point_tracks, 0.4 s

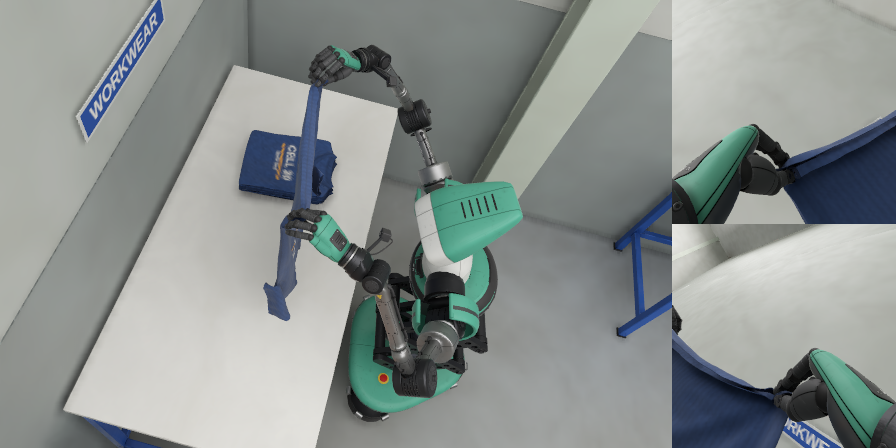R -47 -372 1469, -79 61 -6, -18 -31 -93, 0, tips 14 39 124, 21 49 125, 6 49 126, -13 47 122, -28 49 109. L -90 -13 1254, -84 -25 48, 22 66 72, 0, tips 15 -37 126, 21 -52 126, 9 -52 127, -12 -47 122, -28 -49 109. Base. Camera 2623, 12 -52 -85
0: (353.2, 53.6, 1.476)
1: (318.0, 83.1, 1.478)
2: (316.4, 79.0, 1.460)
3: (0.014, 0.039, 0.124)
4: (0.021, 0.049, 0.125)
5: (0.006, 0.049, 0.126)
6: (-0.013, 0.047, 0.122)
7: (-0.028, 0.049, 0.109)
10: (339.9, 230.9, 1.196)
11: (295.9, 220.1, 1.261)
12: (293.4, 214.1, 1.247)
13: (0.015, -0.037, 0.126)
14: (0.021, -0.052, 0.126)
15: (0.009, -0.052, 0.127)
16: (-0.012, -0.047, 0.122)
17: (-0.028, -0.049, 0.109)
base: (0.000, 0.000, 0.000)

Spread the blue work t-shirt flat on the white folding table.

0: (352.7, 53.8, 1.477)
1: (317.6, 83.3, 1.480)
2: (316.0, 79.1, 1.461)
3: (0.019, 0.071, 0.109)
4: (0.019, 0.031, 0.116)
5: (0.005, 0.038, 0.120)
7: (-0.027, 0.049, 0.109)
10: (339.9, 230.9, 1.197)
11: (295.9, 220.1, 1.263)
12: (293.5, 214.1, 1.248)
13: (0.019, -0.074, 0.108)
14: (0.019, -0.034, 0.117)
15: (0.005, -0.039, 0.120)
